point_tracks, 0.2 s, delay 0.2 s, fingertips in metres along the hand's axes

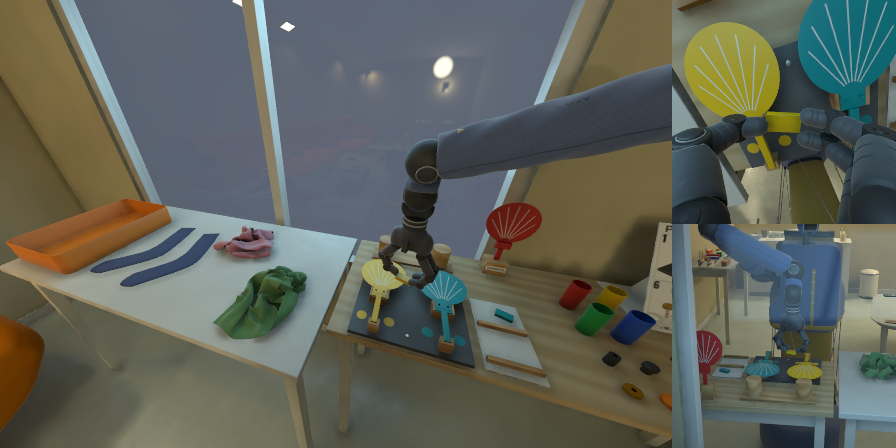R 202 159 665, 1 87 50, 79 30 -53, 36, tips 0 -30 159, 15 28 160, -15 28 160. Camera 579, 0 -87 -50
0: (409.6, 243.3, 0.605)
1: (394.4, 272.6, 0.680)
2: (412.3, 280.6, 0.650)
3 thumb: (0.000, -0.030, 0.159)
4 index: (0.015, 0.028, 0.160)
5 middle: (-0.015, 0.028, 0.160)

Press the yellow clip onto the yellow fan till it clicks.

0: (396.8, 242.6, 0.607)
1: (384.4, 274.0, 0.674)
2: (398.4, 277.6, 0.660)
3 thumb: (0.000, -0.026, 0.157)
4 index: (0.015, 0.023, 0.159)
5 middle: (-0.015, 0.024, 0.159)
